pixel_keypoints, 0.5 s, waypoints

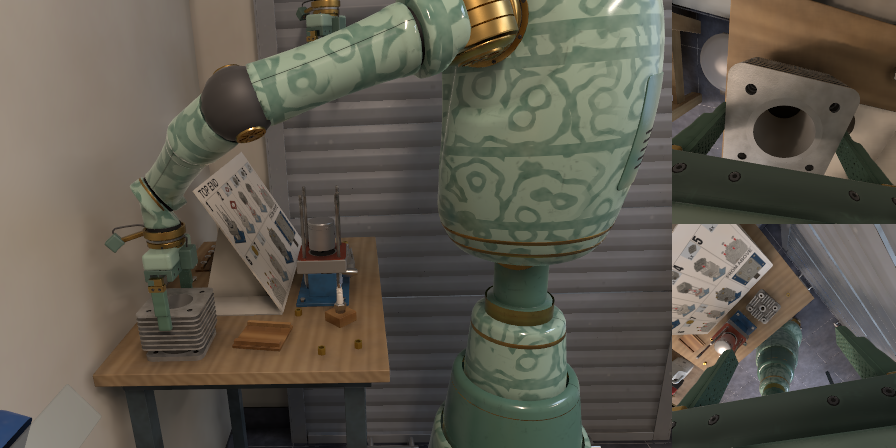R -18 -383 1248, 5 95 31, 52 -28 81, 110. L -284 148 908, 5 95 31, 4 -31 95, 110. Base. Camera 485, -4 -95 -31

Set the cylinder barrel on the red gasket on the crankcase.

R489188500 L331532501 B500500500
